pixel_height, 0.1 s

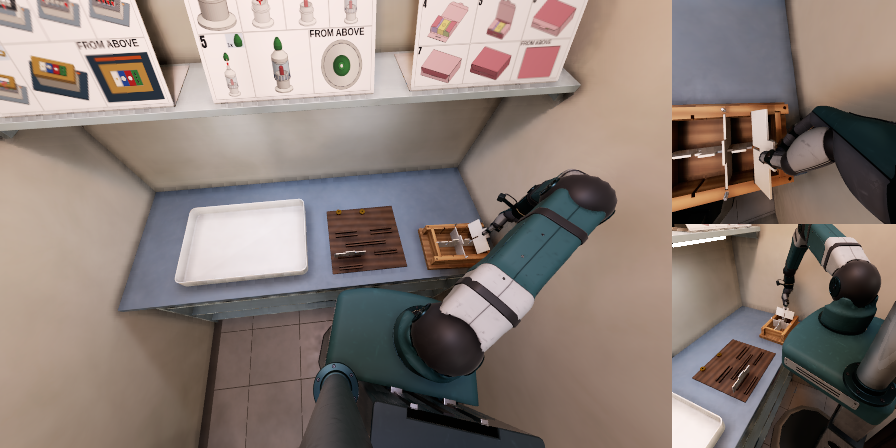R 602 820 403, -41 80 -45, 54 61 59, 0, tips 32 34 125, 20 43 118, 5 36 71. Base. Camera 964, 0 88 48, 100 0 0

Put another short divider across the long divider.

R488234140500500501500t496502500i500499499m500500500 B500500500
